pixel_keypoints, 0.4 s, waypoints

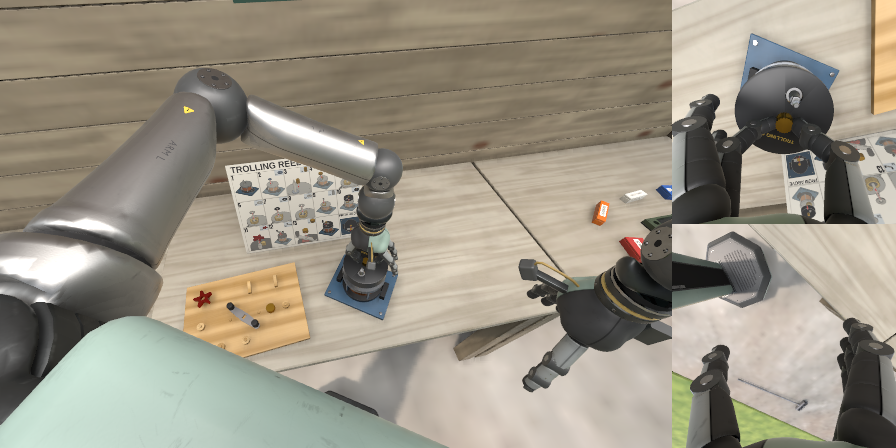R 322 175 409, -1 63 78, 58 -63 52, 126, tips 0 -75 145, 23 74 147, 0 74 147, -23 74 147. L 82 97 711, 0 63 78, -99 -11 9, 14, tips 0 17 144, 23 -78 145, 0 -15 146, -23 -78 145. Base. Head 20 51. Camera 1611, 0 -63 -78

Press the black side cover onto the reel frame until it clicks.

R765622500 L533517511525554509532555510t500480491i500500500m500530484r500500500 B500500500 E499500
